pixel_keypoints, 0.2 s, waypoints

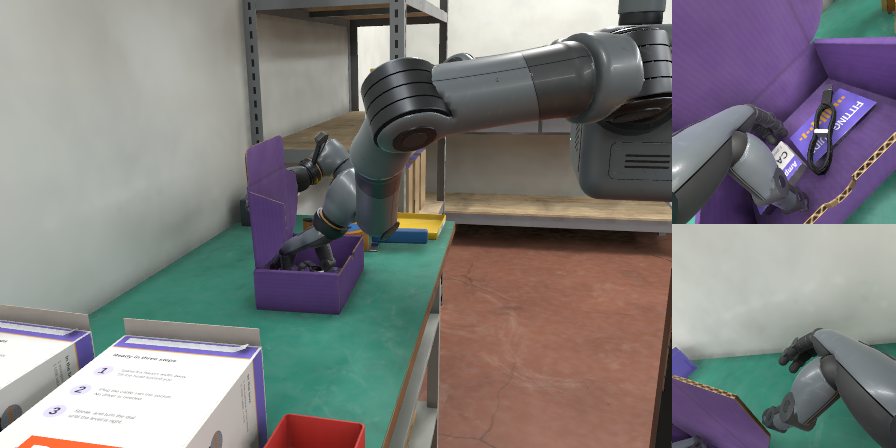R -150 -41 1346, -18 71 -68, -97 -4 22, 62, tips 17 7 123, 27 85 125, 6 85 124, -13 40 67. L -55 119 1162, 3 96 28, 91 9 -40, 78, tips 17 1 123, 28 -95 124, 6 -93 124, -13 -41 66. Base. Camera 1199, -3 -96 -27

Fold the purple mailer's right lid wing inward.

R444419501448472502416470500t500502500i500500500m500500500r500500499 L468508501496603500448593502t500501499i500499500m500495501r500500500 B500500500
